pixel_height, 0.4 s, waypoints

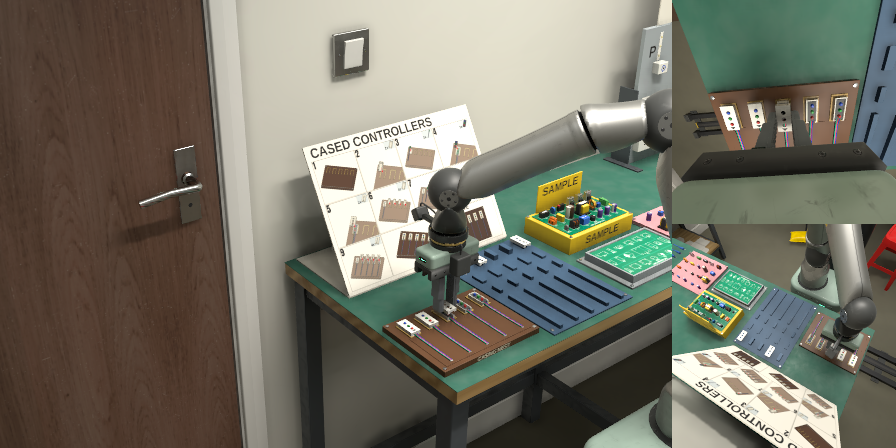R 181 819 1300, -1 100 0, 82 0 57, 20. Camera 857, -1 45 89, 100 2 0

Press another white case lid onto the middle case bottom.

R444301036498500502494
